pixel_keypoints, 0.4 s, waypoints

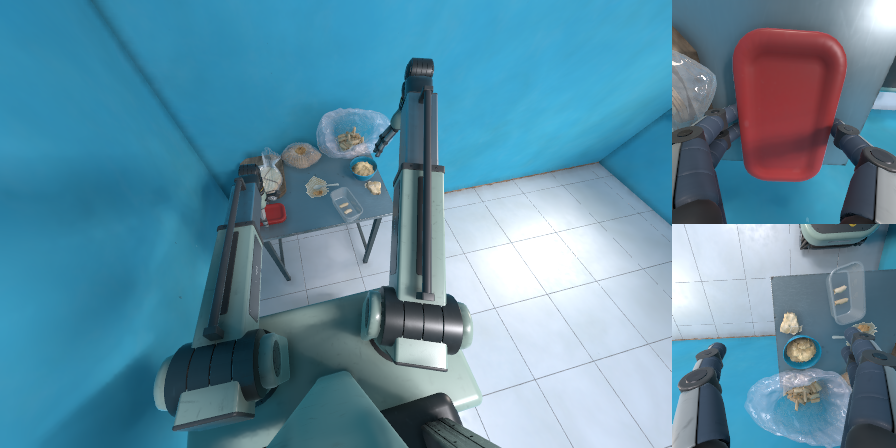R 216 -270 794, 0 51 86, -97 20 -12, 126, tips 0 -75 146, 12 74 147, -12 74 147. L -304 -44 964, -6 52 85, 24 84 -49, 93, tips 0 57 145, 12 -53 147, -12 -53 147. Camera 1562, 0 -51 -86

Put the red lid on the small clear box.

R568339500 L424437416430481428434451425t500491501i500509500m500505501
